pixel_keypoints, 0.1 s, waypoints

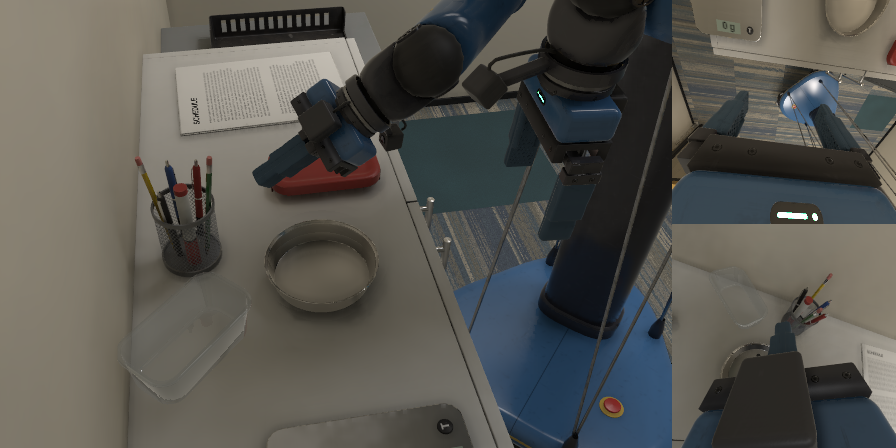R -79 -57 809, -79 52 31, -45 -85 28, 0. L 194 -33 668, -5 71 71, -13 -71 70, 94. Camera 707, 1 -72 -70

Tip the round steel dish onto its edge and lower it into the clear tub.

R512348563451471539429420561 L735288500
